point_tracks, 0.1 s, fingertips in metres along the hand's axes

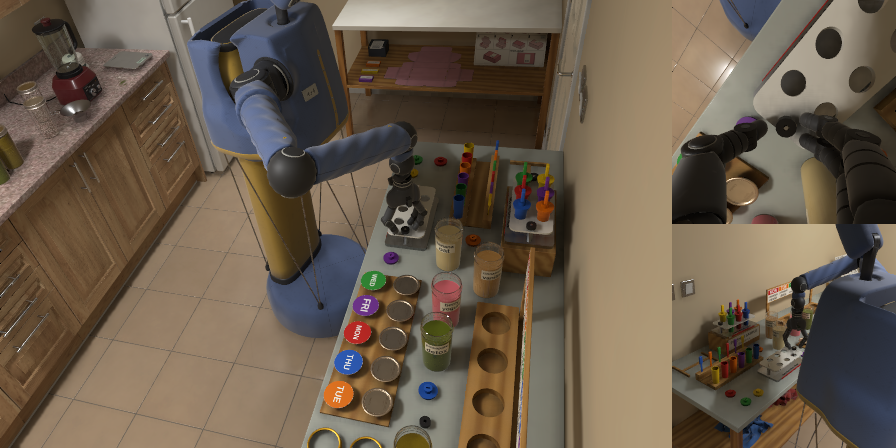R 227 6 1882, 11 72 68, 92 -33 20, 42, tips 0 -33 177, 15 30 178, -15 32 178. Base. Camera 1397, -11 -73 -68
0: (402.2, 197.5, 1.801)
1: (394.9, 227.8, 1.876)
2: (411.5, 221.7, 1.889)
3 thumb: (0.000, -0.033, 0.177)
4 index: (0.015, 0.030, 0.178)
5 middle: (-0.015, 0.032, 0.178)
base: (0.000, 0.000, 0.000)

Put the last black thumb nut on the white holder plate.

0: (402.2, 191.7, 1.769)
1: (395.1, 222.6, 1.845)
2: (411.2, 216.7, 1.856)
3 thumb: (0.000, -0.032, 0.176)
4 index: (0.015, 0.029, 0.178)
5 middle: (-0.015, 0.030, 0.178)
